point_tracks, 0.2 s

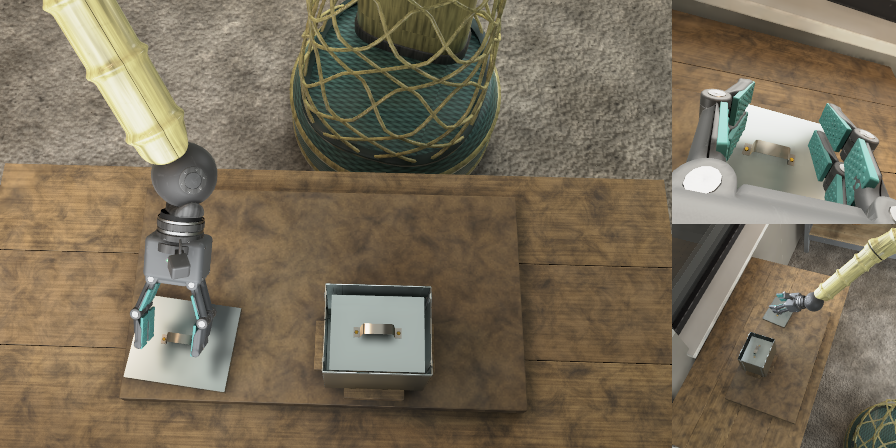R -229 157 1067, -12 97 22, -99 -14 6, 66. Camera 1162, -1 -36 -93
0: (177.6, 253.0, 1.041)
1: (201.4, 339.8, 1.064)
2: (141.2, 330.9, 1.070)

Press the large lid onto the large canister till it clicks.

0: (177.7, 253.0, 1.041)
1: (201.5, 339.7, 1.064)
2: (141.2, 330.8, 1.070)
